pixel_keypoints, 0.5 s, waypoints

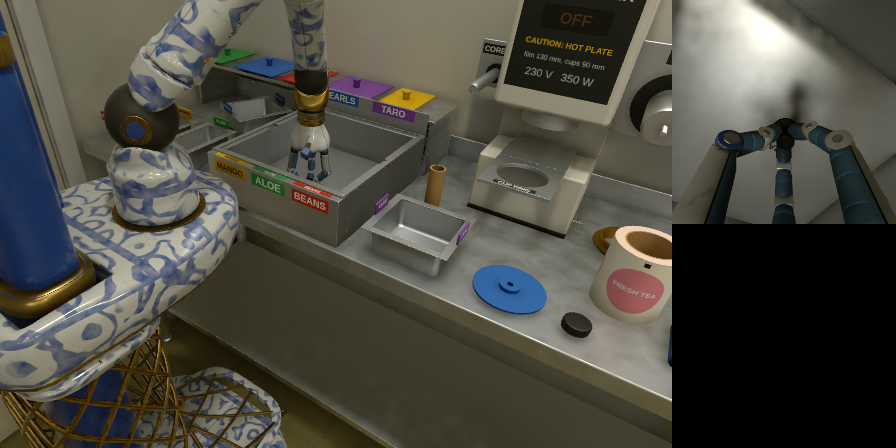R -62 -99 1100, -5 83 55, -83 -34 44, 9, tips 0 -11 145, 12 7 145, -12 7 145. Base. Camera 1425, 5 -83 -56

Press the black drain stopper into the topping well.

R474365499479440499467432501t500496500i503502500m497502500 B500500500
